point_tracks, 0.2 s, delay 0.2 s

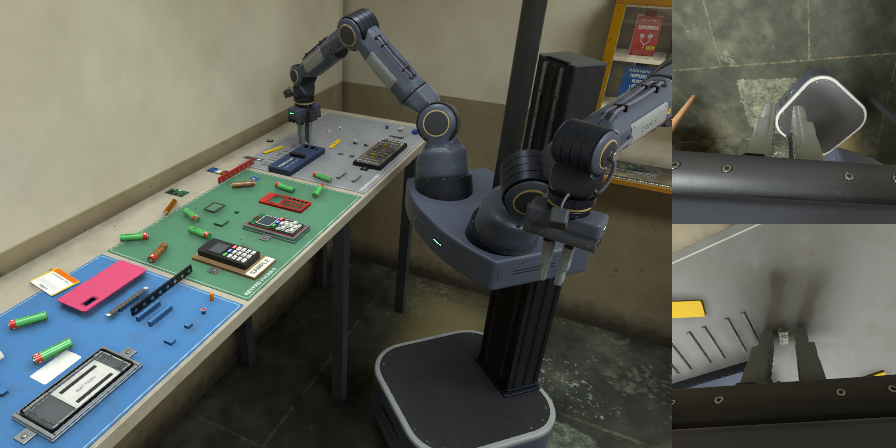R -105 -286 1869, 0 87 49, 68 -36 64, 20. L 355 82 902, -1 87 49, -80 -30 52, 15. Base. Camera 1535, 1 -87 -49
0: (303.3, 104.6, 1.811)
1: (300.0, 140.6, 1.856)
2: (308.4, 137.6, 1.882)
10: (566.9, 208.5, 0.843)
11: (540.4, 269.3, 0.911)
12: (561.8, 276.8, 0.892)
base: (0.000, 0.000, 0.000)

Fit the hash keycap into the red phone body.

0: (303.1, 104.5, 1.810)
1: (300.9, 140.1, 1.860)
2: (307.0, 137.9, 1.878)
